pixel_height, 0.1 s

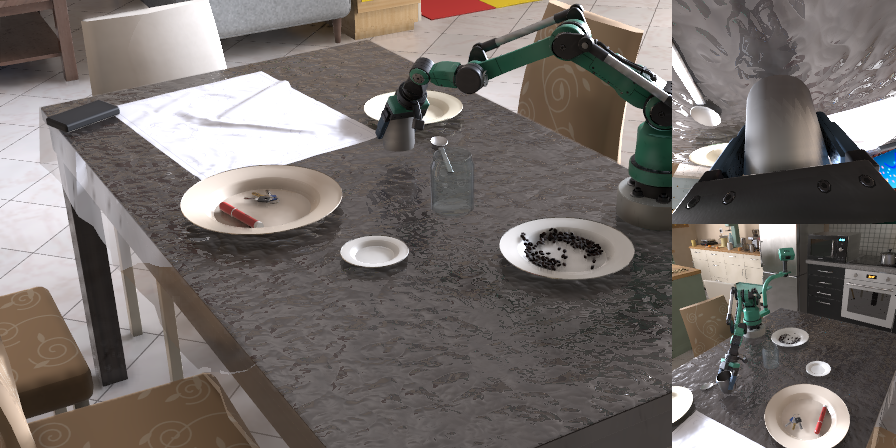R 82 819 2041, -27 83 48, -91 -5 -42, 62. Camera 884, -2 45 89, 100 5 0

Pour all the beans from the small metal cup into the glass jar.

R395120093481498500490
